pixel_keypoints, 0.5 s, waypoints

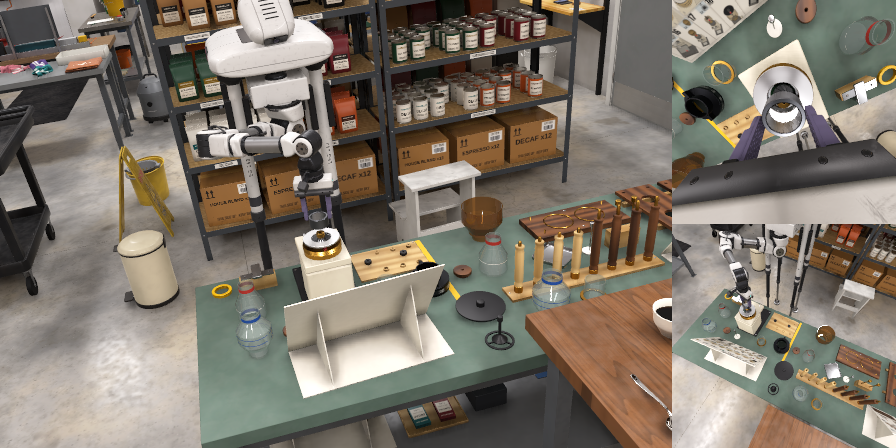R -53 -28 1762, 11 87 49, -99 8 8, 57. Base. Camera 1117, -12 -87 -48

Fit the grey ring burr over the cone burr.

R477437503493490503470492503 B499501500
